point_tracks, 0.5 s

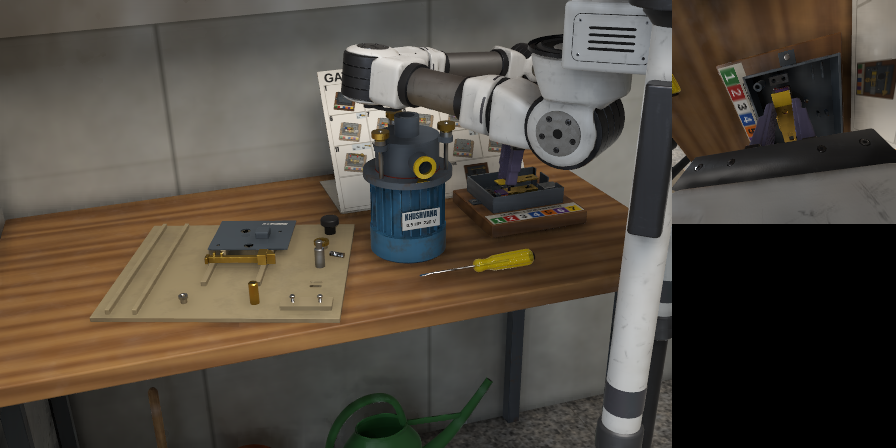R 338 -95 1571, -8 92 38, -25 -39 89, 24. Base. Camera 663, -5 -91 -41
0: (517.2, 115.8, 1.525)
1: (511.7, 178.8, 1.552)
2: (501.9, 171.3, 1.590)
base: (0.000, 0.000, 0.000)

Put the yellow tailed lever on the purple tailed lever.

0: (517.6, 120.9, 1.529)
1: (508.9, 181.5, 1.566)
2: (504.3, 178.0, 1.584)
